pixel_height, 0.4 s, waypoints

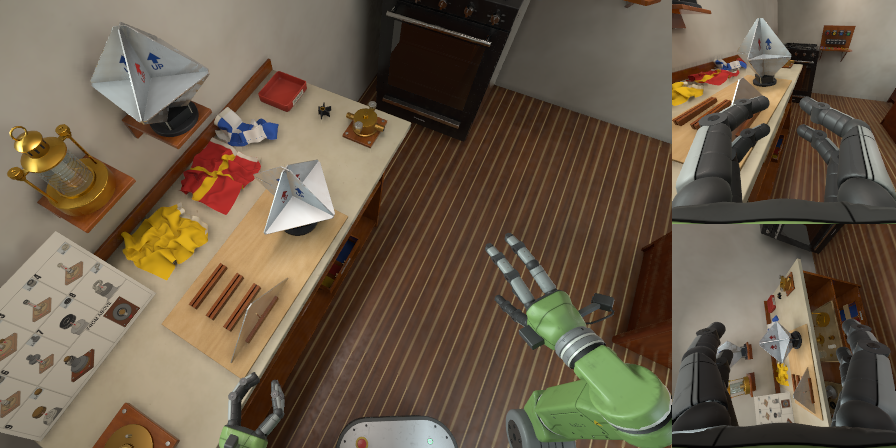R 276 645 223, -31 44 85, 34 88 -33, 126, tips 18 -74 147, 18 74 147, -18 74 147, -18 -74 147. L -191 882 57, 27 13 95, 96 0 -28, 33, tips 19 25 146, 18 -24 147, -18 -25 147, -18 25 146. Base. Camera 1028, -3 89 45, 100 4 0

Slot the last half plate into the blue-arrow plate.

R505272383500500500500 L263384147500500500499t500500500i500501500m500500500r500501500 B514603415
